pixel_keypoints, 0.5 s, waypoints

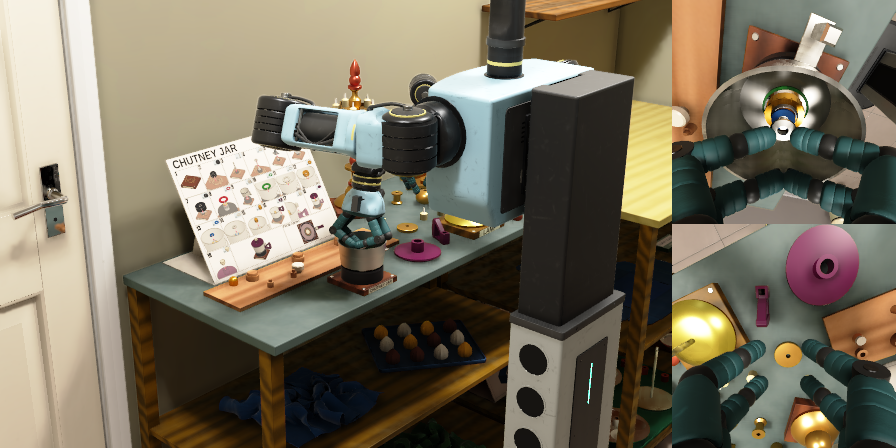R 197 -91 2320, 0 93 36, -91 15 -38, 30, tips 18 -23 131, 19 23 131, -19 23 131, -19 -23 132. L 46 58 2084, -11 97 20, 90 19 -40, 9, tips 19 12 109, 19 -13 110, -19 -6 107, -19 6 107. Base. Camera 887, -1 -93 -36

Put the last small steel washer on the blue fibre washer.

R585365500594437501573442499t500500500i500500500m500500500r500500500 L528458500525543501517541499t500497497i500506496m500502498r500498498
